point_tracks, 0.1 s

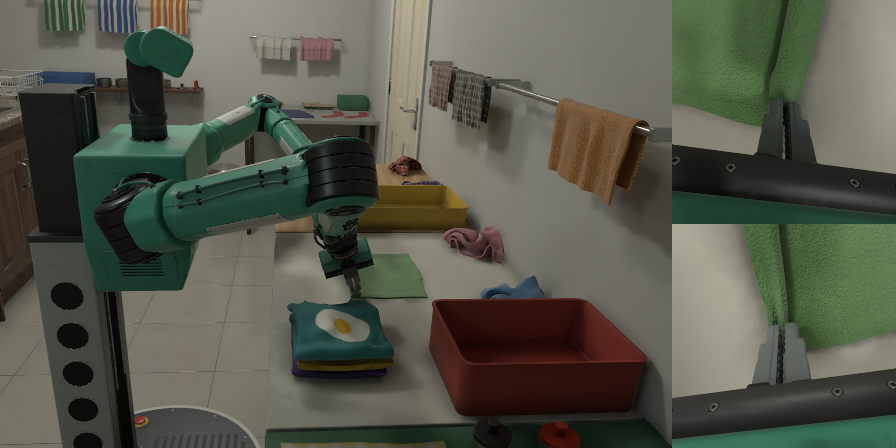R 43 142 1308, 21 69 69, 96 -29 0, 4. L 21 65 1513, 30 95 -2, -95 30 1, 4. Base. Camera 610, 3 -94 -34
0: (343.0, 250.2, 1.225)
1: (348.4, 285.4, 1.308)
2: (358.2, 282.5, 1.308)
10: (329.4, 204.7, 1.516)
11: (338.5, 248.4, 1.513)
12: (346.9, 245.7, 1.513)
base: (0.000, 0.000, 0.000)

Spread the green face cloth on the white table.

0: (342.8, 248.0, 1.223)
1: (348.2, 283.6, 1.306)
2: (358.0, 280.6, 1.306)
10: (330.0, 202.4, 1.514)
11: (338.6, 246.2, 1.512)
12: (347.1, 243.6, 1.511)
